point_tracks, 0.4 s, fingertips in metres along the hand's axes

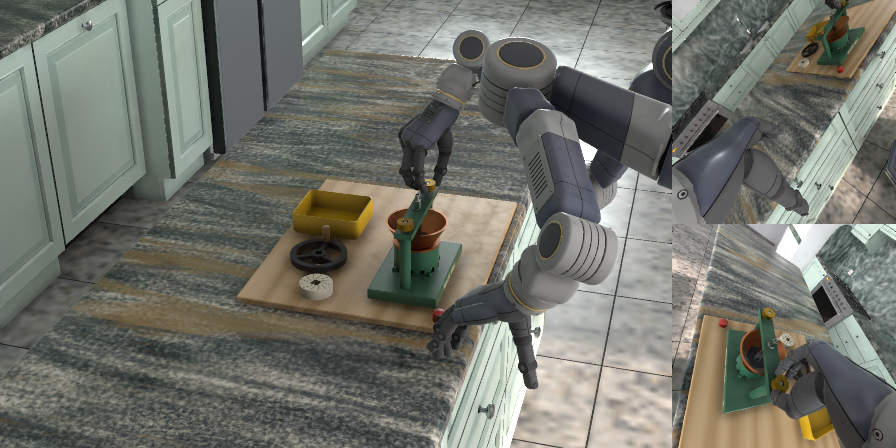R 161 -74 1874, 3 88 47, -79 31 -53, 20, tips 17 30 124, 24 65 125, 6 65 125, -10 43 56, -22 42 51. L 191 169 1326, 3 88 47, 73 30 -61, 96, tips 15 12 123, 21 -105 124, 4 -106 125, -13 -107 122, -28 -104 102. Base. Camera 1865, -3 -88 -47
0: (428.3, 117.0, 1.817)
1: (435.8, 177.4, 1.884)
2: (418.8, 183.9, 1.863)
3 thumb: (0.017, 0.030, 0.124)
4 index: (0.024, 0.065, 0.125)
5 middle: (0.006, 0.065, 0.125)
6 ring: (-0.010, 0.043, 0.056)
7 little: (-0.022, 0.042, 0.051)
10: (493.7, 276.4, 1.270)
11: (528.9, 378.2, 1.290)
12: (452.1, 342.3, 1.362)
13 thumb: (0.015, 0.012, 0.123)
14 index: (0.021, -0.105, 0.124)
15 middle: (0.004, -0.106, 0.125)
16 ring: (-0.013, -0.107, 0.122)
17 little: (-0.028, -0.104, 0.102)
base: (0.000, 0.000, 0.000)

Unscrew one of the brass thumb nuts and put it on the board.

0: (427.4, 117.3, 1.817)
1: (437.9, 177.2, 1.885)
2: (415.6, 184.6, 1.863)
3 thumb: (0.016, 0.026, 0.124)
4 index: (0.024, 0.068, 0.125)
5 middle: (0.006, 0.070, 0.125)
10: (493.6, 276.2, 1.270)
11: (528.7, 377.9, 1.291)
12: (452.0, 342.0, 1.362)
14 index: (0.021, -0.106, 0.124)
